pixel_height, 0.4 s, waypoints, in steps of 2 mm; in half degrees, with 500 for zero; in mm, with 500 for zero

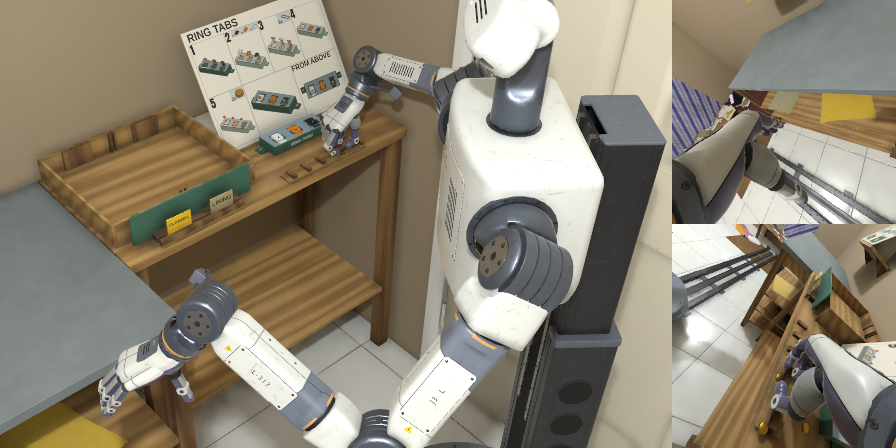R 33 1186 1772, 0 100 0, -75 0 -67, 11, tips 18 29 106, 18 65 108, 7 43 74, -10 40 66, -22 39 59. L -273 1067 904, 0 100 0, 100 0 5, 96, tips 15 12 123, 21 -106 124, 4 -106 125, -13 -107 122, -28 -104 102. Camera 1978, 1 62 78, 100 -2 0

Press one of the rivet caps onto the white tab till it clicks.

R341154391500500500501t500500500i500500500m500500499r500499499l500500500 L149395456
